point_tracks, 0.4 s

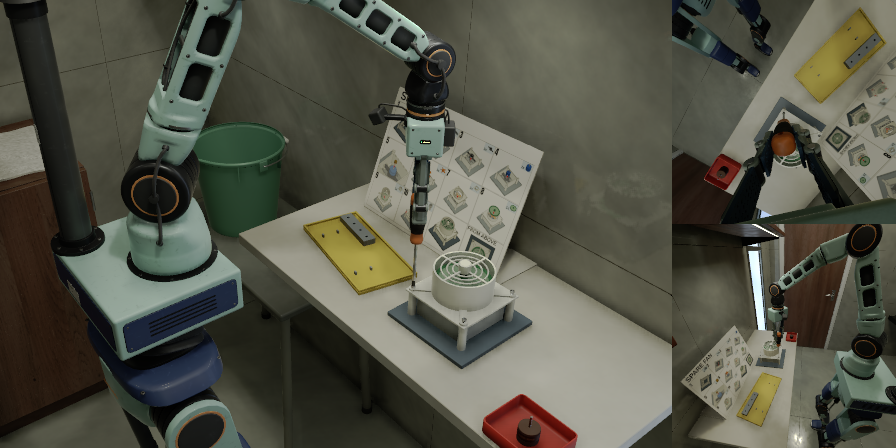R 149 -31 1353, 0 84 54, 6 -53 84, 31. Base. Camera 955, 0 -84 -54
0: (422.2, 145.7, 1.289)
1: (418.9, 213.4, 1.332)
2: (418.0, 198.7, 1.375)
base: (0.000, 0.000, 0.000)

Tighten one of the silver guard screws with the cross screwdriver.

0: (421.4, 148.6, 1.291)
1: (413.2, 210.1, 1.351)
2: (422.5, 206.9, 1.360)
